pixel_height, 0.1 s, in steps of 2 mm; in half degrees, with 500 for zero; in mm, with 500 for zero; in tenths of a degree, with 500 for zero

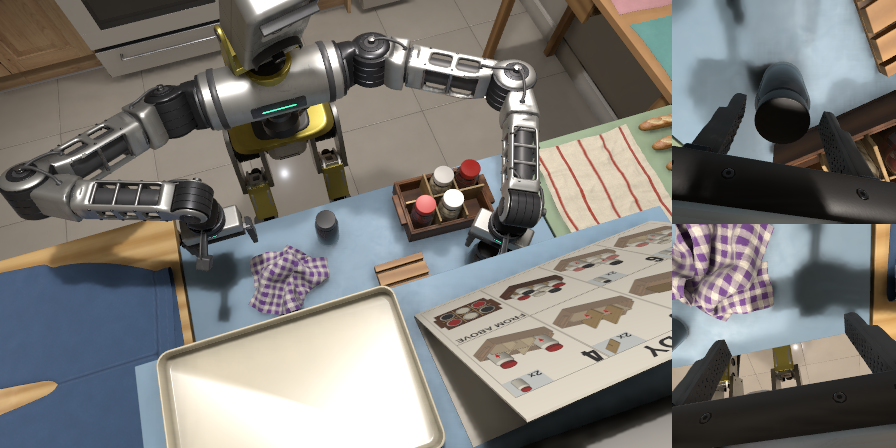R -268 868 324, 0 100 0, -96 0 -28, 110. L 297 927 327, -1 100 0, -88 0 48, 70. Base. Camera 1849, -4 92 39, 100 4 0

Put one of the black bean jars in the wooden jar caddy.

L486248461500500500488
